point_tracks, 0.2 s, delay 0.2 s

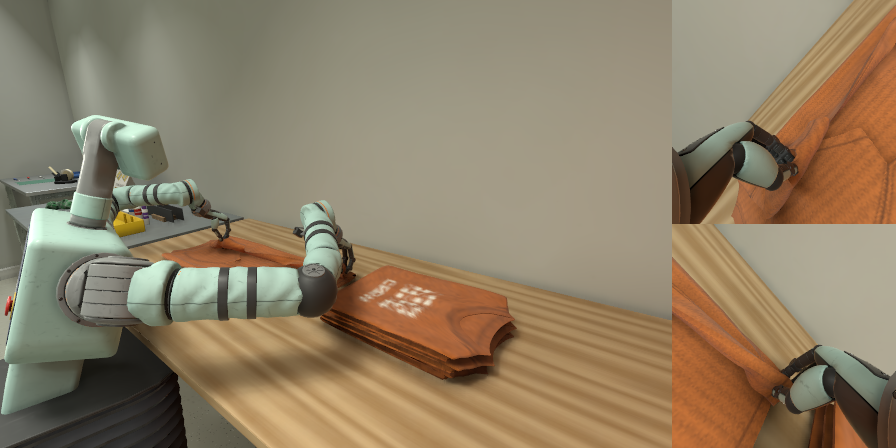R 16 130 1011, 4 96 27, 66 -23 72, 0, tips 14 38 102, 17 50 105, 1 45 103. L -394 50 1246, 4 96 27, -66 23 -71, 0, tips 15 -36 103, 18 -48 105, 7 -45 104. Base. Camera 437, -4 -96 -27
0: (339.2, 228.2, 0.978)
1: (338.5, 270.3, 1.003)
2: (343.1, 268.0, 1.018)
3: (0.014, 0.038, 0.102)
4: (0.017, 0.050, 0.105)
5: (0.001, 0.045, 0.103)
10: (216.8, 203.6, 1.214)
11: (218.7, 238.2, 1.239)
12: (223.8, 236.7, 1.253)
13: (0.015, -0.036, 0.103)
14: (0.018, -0.048, 0.105)
15: (0.007, -0.045, 0.104)
base: (0.000, 0.000, 0.000)

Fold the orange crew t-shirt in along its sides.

0: (338.4, 233.5, 0.980)
1: (337.7, 275.4, 1.005)
2: (342.3, 273.0, 1.019)
3: (0.019, 0.070, 0.080)
4: (0.016, 0.023, 0.090)
5: (0.004, 0.036, 0.098)
10: (215.5, 214.6, 1.217)
11: (217.3, 248.9, 1.242)
12: (222.4, 247.3, 1.256)
13: (0.019, -0.070, 0.079)
14: (0.016, -0.021, 0.090)
15: (0.005, -0.035, 0.098)
